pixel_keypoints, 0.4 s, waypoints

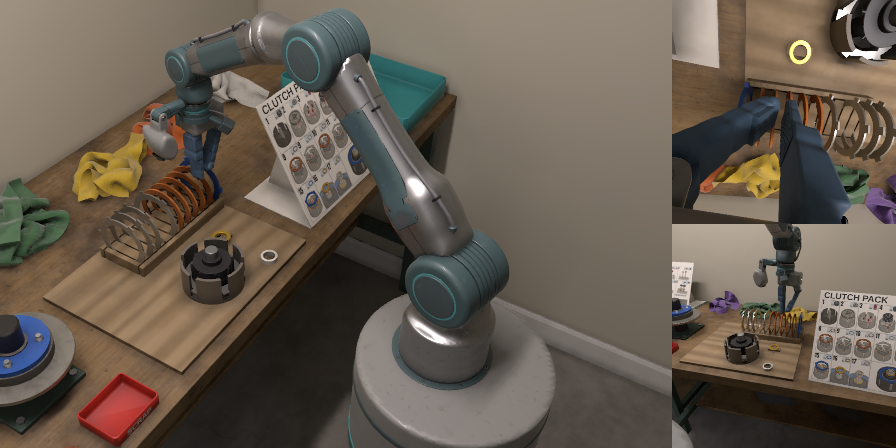R -288 -113 1566, -6 77 63, -62 47 -63, 7. Base. Camera 1108, 5 -76 -65

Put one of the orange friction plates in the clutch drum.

R348332531357397532348408529 B500500500
